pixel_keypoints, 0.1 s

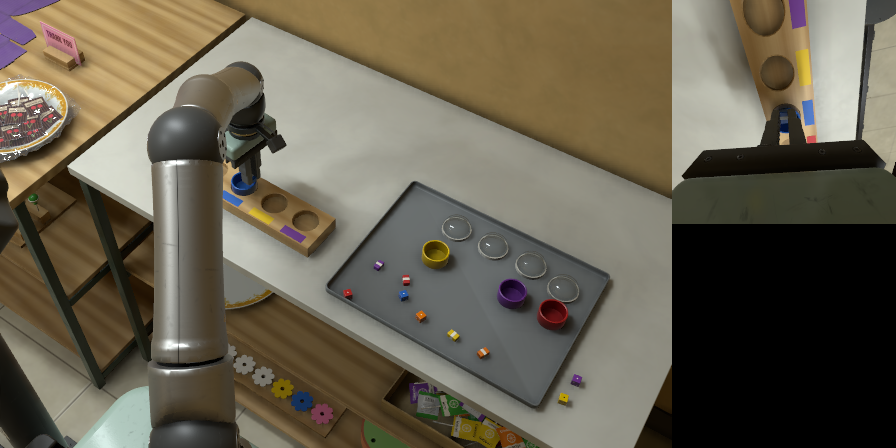R -163 -94 1512, -1 64 77, -66 57 -49, 11. Base. Camera 1181, 1 -64 -77

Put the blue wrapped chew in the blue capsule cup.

R402354507411416506403428508 B500500500
